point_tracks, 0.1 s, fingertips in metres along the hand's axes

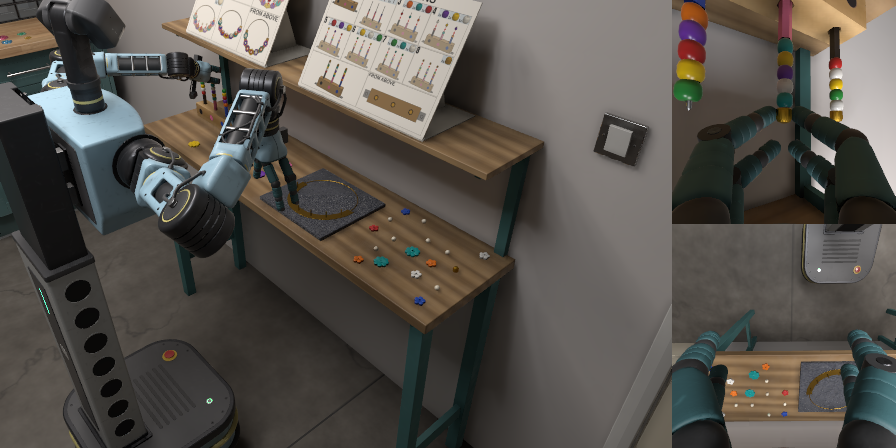R -142 -74 1192, -1 81 58, -67 -44 60, 112, tips 19 -66 131, 19 66 131, -19 66 131, -19 -66 131. L -423 -508 1959, 27 -10 96, -95 -18 25, 11, tips 19 13 131, 19 -14 132, -19 -11 131, -19 12 131. Base. Camera 1706, 1 -81 -58
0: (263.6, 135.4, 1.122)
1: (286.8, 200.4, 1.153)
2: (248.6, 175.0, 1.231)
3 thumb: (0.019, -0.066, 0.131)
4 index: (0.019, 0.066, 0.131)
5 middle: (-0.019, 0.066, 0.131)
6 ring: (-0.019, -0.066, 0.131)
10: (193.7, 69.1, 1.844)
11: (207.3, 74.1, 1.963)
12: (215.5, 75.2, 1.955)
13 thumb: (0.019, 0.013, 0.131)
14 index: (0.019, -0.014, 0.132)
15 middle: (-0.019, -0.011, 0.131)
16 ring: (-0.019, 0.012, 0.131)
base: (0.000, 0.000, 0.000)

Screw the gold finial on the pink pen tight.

0: (262.7, 135.1, 1.121)
1: (286.0, 200.2, 1.152)
2: (247.9, 174.8, 1.230)
10: (183.5, 67.2, 1.857)
11: (208.8, 74.3, 1.962)
12: (212.7, 75.6, 1.951)
13 thumb: (0.019, 0.004, 0.128)
14 index: (0.019, -0.001, 0.126)
15 middle: (-0.019, 0.000, 0.126)
16 ring: (-0.019, 0.002, 0.126)
